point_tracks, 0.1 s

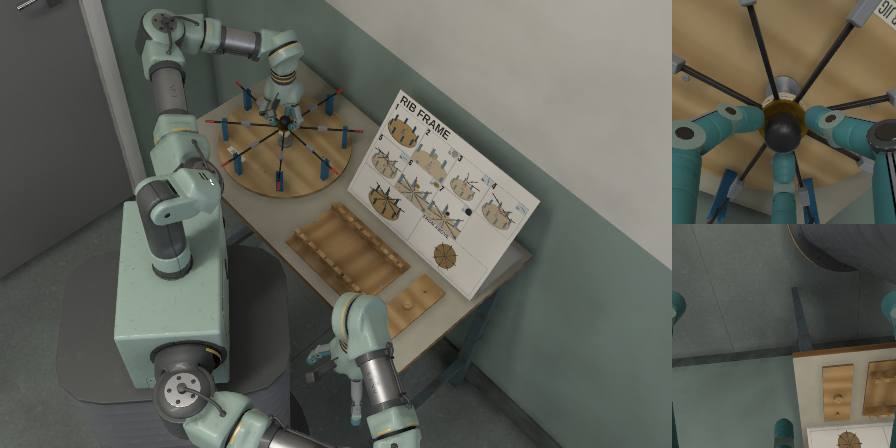R 29 285 1458, -4 56 83, -9 -83 55, 142, tips 0 -82 147, 71 41 147, -71 41 147. L -130 -263 1967, -4 56 83, -97 17 -17, 35, tips 0 26 147, 22 -13 146, -22 -12 146. Base. Camera 1592, 4 -56 -83
0: (354.5, 348.3, 1.358)
1: (354.8, 417.7, 1.413)
2: (346.1, 336.3, 1.503)
3: (0.000, -0.082, 0.147)
4: (0.071, 0.041, 0.147)
5: (-0.071, 0.041, 0.147)
10: (282.8, 84.8, 1.867)
11: (272.6, 120.0, 1.962)
12: (294.0, 116.8, 1.971)
13: (0.000, 0.026, 0.147)
14: (0.022, -0.013, 0.146)
15: (-0.022, -0.012, 0.146)
base: (0.000, 0.000, 0.000)

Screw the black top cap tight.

0: (354.4, 348.5, 1.358)
1: (354.7, 417.8, 1.413)
2: (346.0, 336.4, 1.503)
10: (283.1, 84.7, 1.867)
11: (272.9, 120.3, 1.962)
12: (294.2, 116.5, 1.972)
13: (0.000, 0.025, 0.146)
14: (0.022, -0.013, 0.147)
15: (-0.021, -0.012, 0.146)
